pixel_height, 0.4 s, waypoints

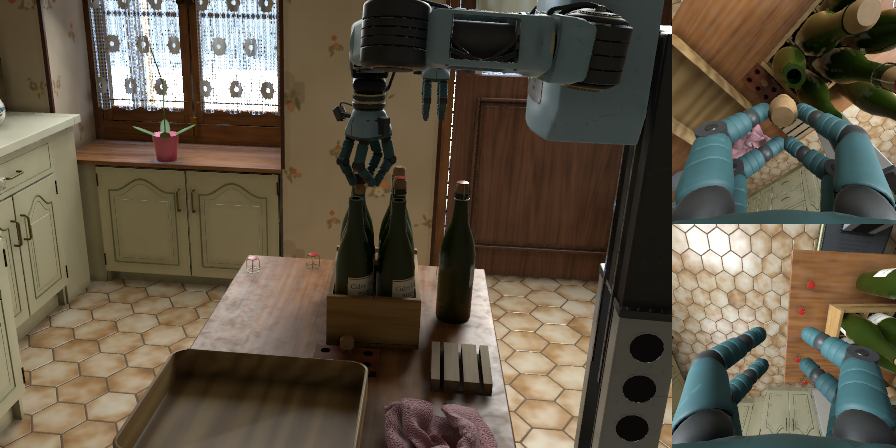R 240 331 1716, 0 100 0, -7 0 -100, 33, tips 19 -25 131, 19 25 131, -19 25 131, -19 -25 131. L 64 374 1284, 1 100 0, 76 0 65, 20, tips 19 17 130, 19 -19 131, -19 -6 126, -19 6 126. Base. Camera 724, 0 34 94, 100 -1 0

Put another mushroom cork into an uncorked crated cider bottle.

R432112393500500500499t500499500i500500500m500501500r500500500 L363179341501500500485t500489496i500519492m500504498r500496498
